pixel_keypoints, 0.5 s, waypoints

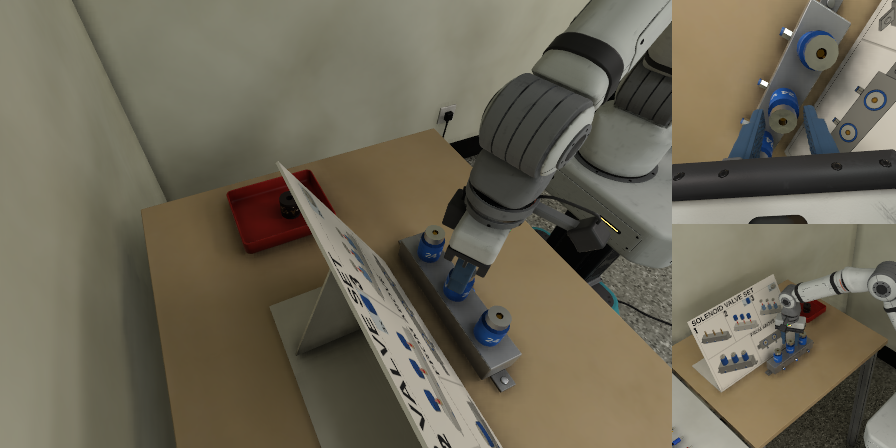R 168 60 501, 0 64 77, -56 63 -53, 40. Base. Camera 514, 1 -65 -76

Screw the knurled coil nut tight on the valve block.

R657474502612544501645592502
